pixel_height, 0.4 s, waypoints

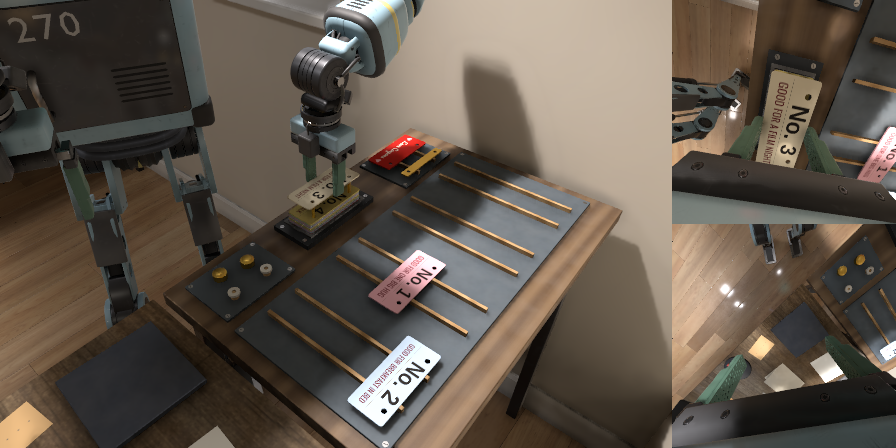R -358 372 460, 0 100 0, 95 0 32, 110. L -30 552 778, 1 100 0, 75 0 -66, 57. Base. Camera 627, -1 64 77, 100 2 0

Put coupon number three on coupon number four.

R030217254 L324182073499499500494 B500500500
